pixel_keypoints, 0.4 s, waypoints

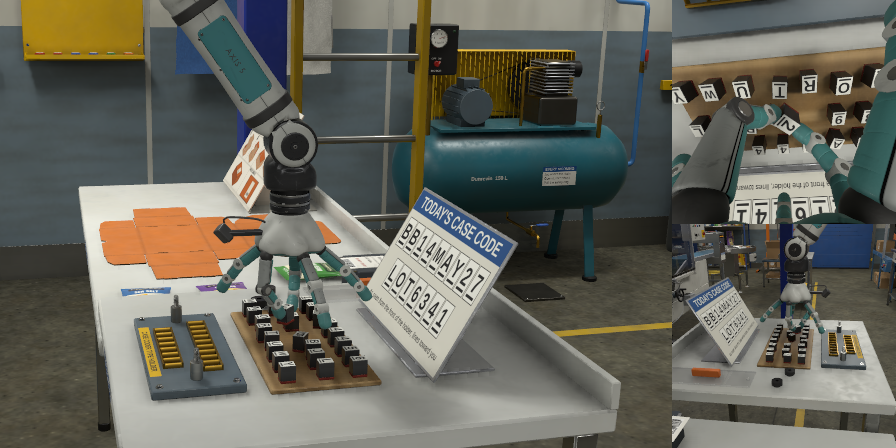R -71 125 1523, -2 97 25, 69 -17 70, 86, tips 0 -18 146, 111 -36 130, 9 14 146, -69 95 129, -111 -36 130. Base. Camera 563, 2 -97 -25

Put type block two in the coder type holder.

R401521460370643478432637445t500504498i501499499m497493496r500500500l499499499 B500500500
